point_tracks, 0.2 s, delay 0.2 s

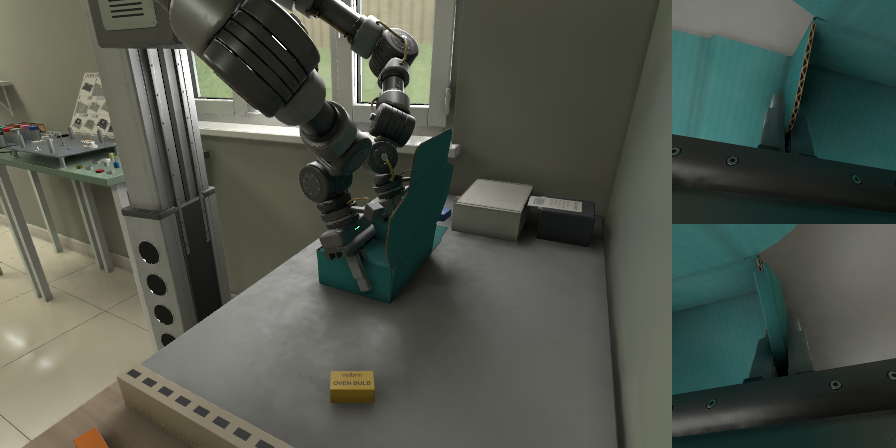R 58 109 747, 36 92 17, -52 35 -78, 9. L 174 42 932, 38 91 18, -49 36 -80, 2. Base. Camera 1224, -3 -92 -39
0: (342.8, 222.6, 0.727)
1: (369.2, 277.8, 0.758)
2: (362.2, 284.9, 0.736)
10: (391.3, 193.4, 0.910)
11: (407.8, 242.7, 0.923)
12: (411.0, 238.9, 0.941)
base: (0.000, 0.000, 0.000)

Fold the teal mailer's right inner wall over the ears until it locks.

0: (341.0, 227.2, 0.717)
1: (366.6, 283.8, 0.747)
2: (361.6, 289.0, 0.731)
10: (390.9, 197.3, 0.913)
11: (407.3, 246.3, 0.926)
12: (410.3, 242.9, 0.942)
